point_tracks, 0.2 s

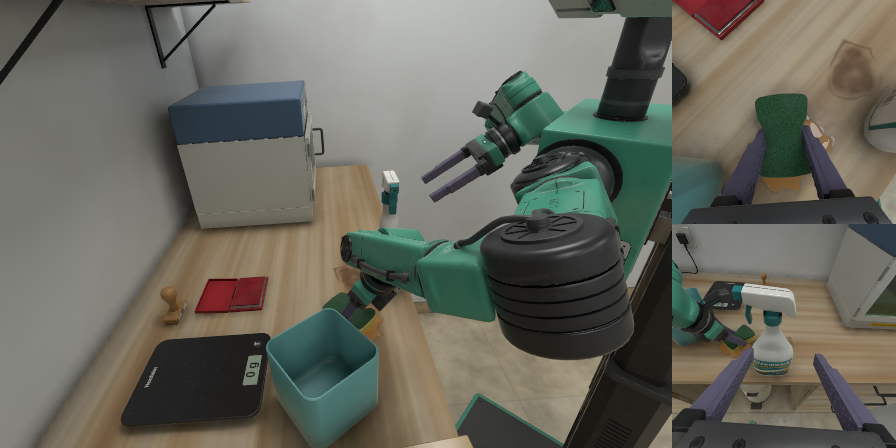R 199 -78 736, -78 53 33, 3 -50 87, 80. L 29 182 717, -30 62 72, 67 -40 62, 44. Camera 536, -6 -87 -50
0: (484.6, 150.8, 0.697)
1: (436.4, 195.7, 0.693)
2: (426.4, 175.9, 0.779)
10: (371.9, 283.8, 0.631)
11: (359.4, 304.7, 0.737)
12: (339.1, 322.5, 0.697)

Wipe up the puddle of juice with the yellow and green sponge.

0: (485.0, 150.8, 0.695)
1: (436.8, 195.8, 0.692)
2: (426.7, 175.9, 0.778)
10: (384.2, 293.5, 0.607)
11: (369.4, 314.1, 0.713)
12: (349.6, 332.6, 0.675)
